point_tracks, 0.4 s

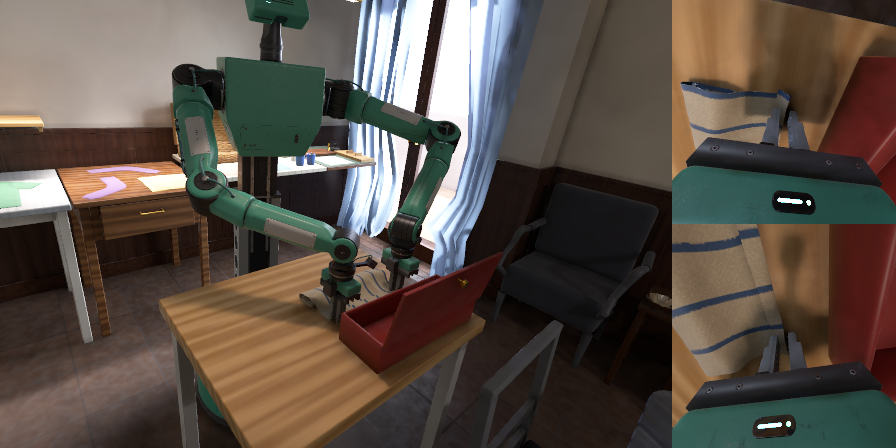R 2 244 967, -9 92 38, 62 35 -70, 14. L 184 202 1116, -9 92 37, 63 34 -70, 13. Base. Camera 605, 9 -92 -38
0: (340.2, 275.1, 0.921)
1: (331.9, 310.3, 0.978)
2: (339.8, 316.9, 0.955)
10: (400.3, 253.6, 1.071)
11: (398.1, 290.4, 1.105)
12: (390.2, 285.4, 1.128)
base: (0.000, 0.000, 0.000)

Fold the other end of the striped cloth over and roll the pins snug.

0: (341.1, 268.8, 0.912)
1: (332.8, 304.7, 0.969)
2: (340.7, 311.3, 0.946)
10: (401.6, 249.0, 1.063)
11: (399.5, 286.2, 1.097)
12: (391.5, 281.3, 1.120)
